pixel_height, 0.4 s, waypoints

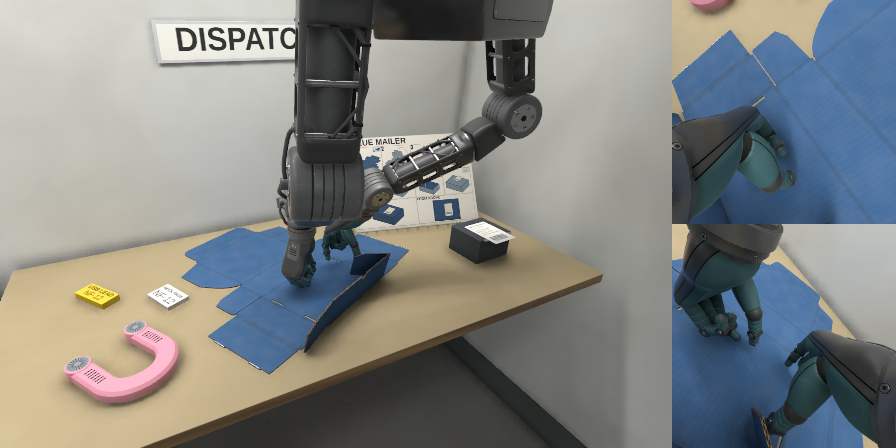R 16 535 909, 11 99 -7, -81 13 58, 56, tips 15 -2 124, 15 94 126, 6 43 74, -10 40 66. L -71 555 860, 35 80 49, 49 -60 63, 10, tips 15 -27 124, 16 -62 123, 6 -43 75, -10 -40 67. Base. Camera 577, 0 43 90, 100 0 0

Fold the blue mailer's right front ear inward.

R345265039496501495498t501503500i500500500m500500500r500500500 L309280010499500499519t499501501i496462501m500499500r500500500 B500500500
